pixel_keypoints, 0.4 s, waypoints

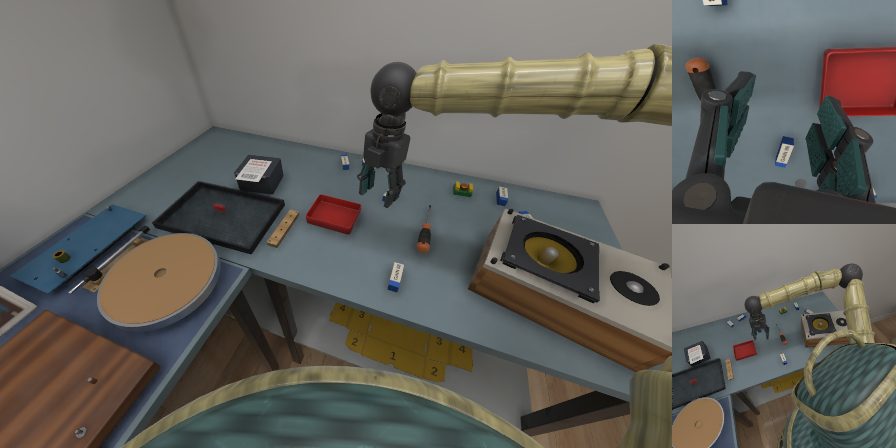R 105 -80 643, 0 70 72, -77 -46 45, 60. Base. Head 3 46. Camera 568, 0 -70 -72

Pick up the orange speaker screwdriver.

R614402496615473510582462483
